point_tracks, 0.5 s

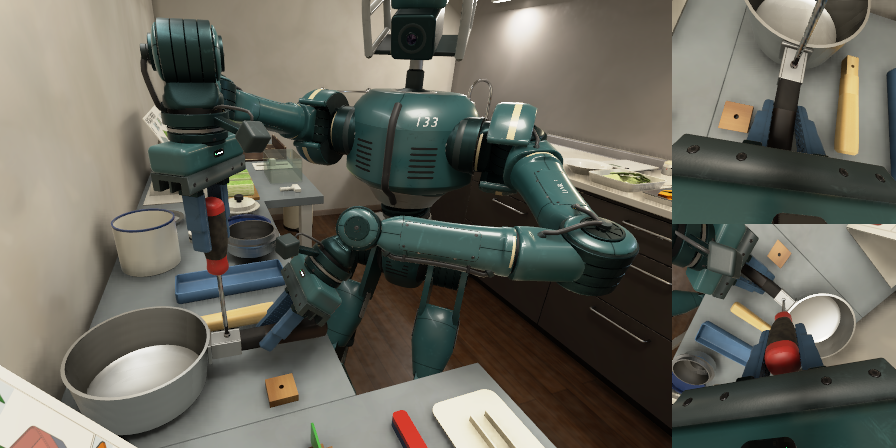R -157 14 462, -2 91 40, -31 38 -87, 29. L -102 163 546, -66 75 9, -33 -39 86, 27. Base. Camera 1280, 3 -91 -40
0: (198.1, 138.2, 0.413)
1: (222.0, 226.7, 0.483)
2: (198.3, 242.5, 0.440)
10: (319.3, 273.1, 0.535)
11: (264.1, 322.4, 0.566)
12: (269.5, 343.0, 0.526)
base: (0.000, 0.000, 0.000)

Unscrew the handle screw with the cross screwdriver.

0: (198.0, 142.3, 0.410)
1: (206.6, 235.4, 0.466)
2: (212.7, 241.7, 0.451)
10: (319.1, 273.1, 0.535)
11: (265.1, 327.9, 0.554)
12: (267.3, 336.7, 0.537)
